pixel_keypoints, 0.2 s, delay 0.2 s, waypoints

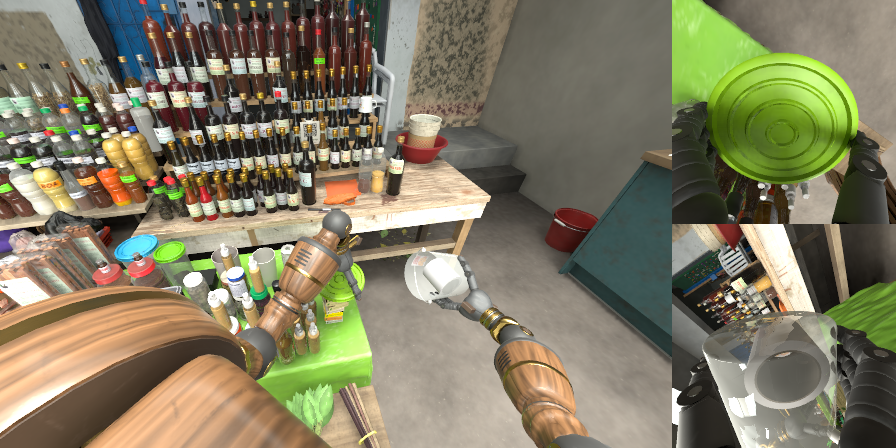R 355 180 817, -40 -47 79, -34 87 35, 126, tips 0 -84 140, 23 60 147, 0 62 147, -23 64 147. L 12 176 813, 4 75 66, 65 49 -59, 126, tips 0 83 140, 23 -84 140, 0 -86 139, -23 -82 141. Camera 805, 0 -79 -61

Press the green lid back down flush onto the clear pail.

R642627496625561507598607485t500541511i500474501m500470502r500469502 L525526455547586459516542473t500479508i500509504m500511505r500509504
